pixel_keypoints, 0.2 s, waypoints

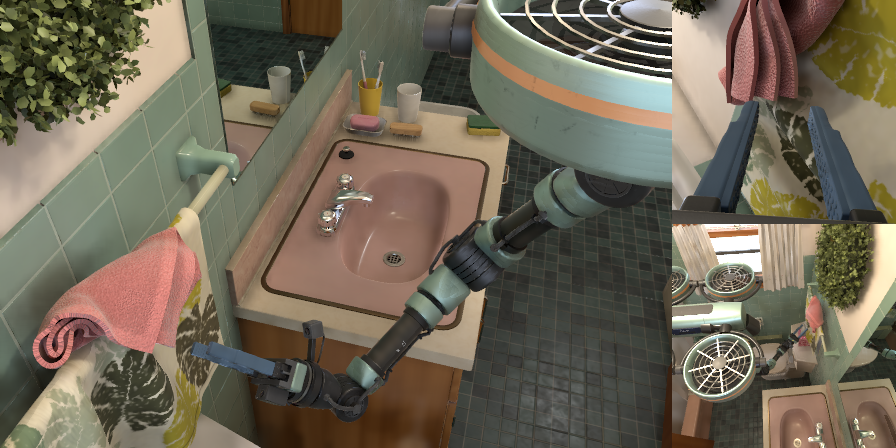R -173 171 840, -76 -40 -50, -60 16 78, 40. Camera 1781, -1 -76 -65

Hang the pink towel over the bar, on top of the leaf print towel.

R432704524378679511355674507
